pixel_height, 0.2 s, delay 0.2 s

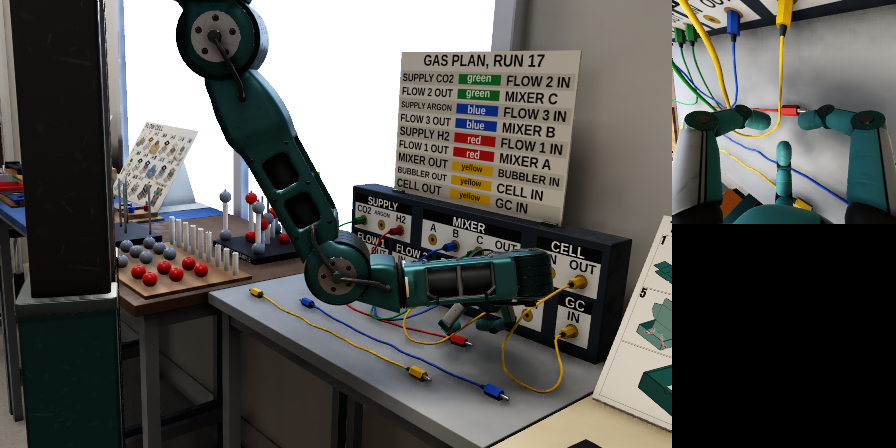R 236 405 1053, -12 81 57, 17 59 -79, 35, tips 0 -25 137, 23 13 137, -22 13 136. Base. Camera 456, 1 22 98, 100 -3 0

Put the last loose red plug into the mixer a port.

R458335014500490500500t500500500i500500500m500500500 B500500500
